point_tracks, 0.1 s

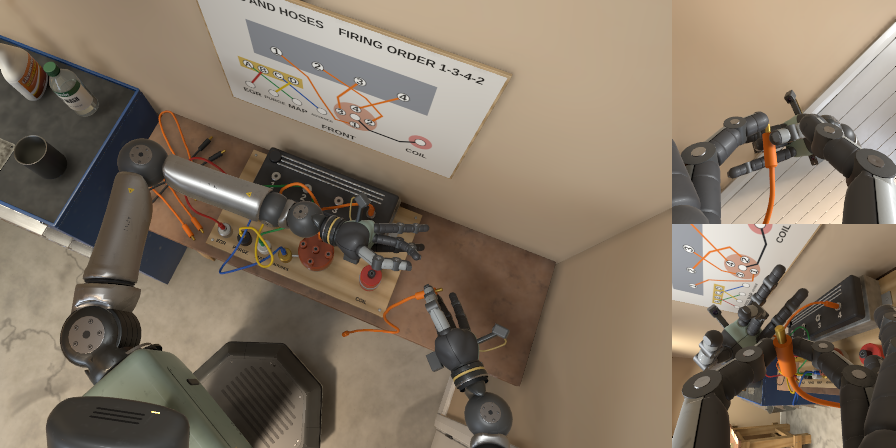R 186 136 926, -29 -79 54, 48 37 80, 8, tips 0 -14 144, 23 78 145, 0 12 146, -23 78 145. L 137 67 911, 86 33 -39, -50 36 -79, 25, tips 0 22 145, 23 -101 130, 0 -21 147, -23 -101 131. Base. Camera 1309, 0 -29 -96
0: (458.1, 351.9, 0.862)
1: (429.0, 291.9, 0.915)
2: (433.6, 295.6, 0.937)
3: (0.000, -0.014, 0.144)
4: (0.023, 0.078, 0.145)
5: (0.000, 0.012, 0.146)
6: (-0.023, 0.078, 0.145)
10: (351.9, 236.8, 0.958)
11: (402.5, 263.4, 0.893)
12: (411.5, 253.5, 0.929)
13: (0.000, 0.022, 0.145)
14: (0.023, -0.101, 0.130)
15: (0.000, -0.021, 0.147)
16: (-0.023, -0.101, 0.131)
base: (0.000, 0.000, 0.000)

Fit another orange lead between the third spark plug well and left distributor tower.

0: (459.9, 347.0, 0.847)
1: (430.1, 285.7, 0.894)
2: (435.1, 286.7, 0.910)
3: (0.000, 0.004, 0.135)
4: (0.023, 0.077, 0.146)
5: (0.000, -0.018, 0.129)
10: (351.7, 236.7, 0.958)
11: (402.3, 263.2, 0.893)
12: (411.3, 253.4, 0.929)
13: (0.000, 0.023, 0.144)
14: (0.023, -0.102, 0.129)
16: (-0.023, -0.103, 0.129)
